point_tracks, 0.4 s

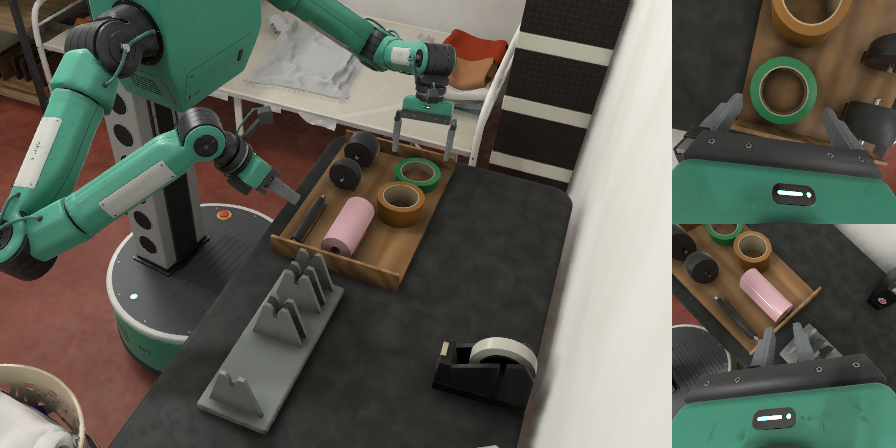R -88 -56 1234, 64 44 62, 49 39 -78, 26. L 198 -171 1554, -11 93 35, -96 -20 21, 110. Camera 992, 3 -74 -67
0: (239.8, 159.9, 1.159)
1: (282.0, 188.3, 1.251)
2: (292.7, 197.1, 1.216)
10: (428.2, 98.5, 1.512)
11: (392.6, 144.9, 1.568)
12: (447.6, 154.6, 1.541)

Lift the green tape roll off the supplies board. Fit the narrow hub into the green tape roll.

0: (278.6, 134.9, 1.227)
1: (308.7, 171.1, 1.321)
2: (322.6, 175.7, 1.287)
10: (429.2, 102.6, 1.517)
11: (392.9, 147.7, 1.576)
12: (447.5, 158.4, 1.550)
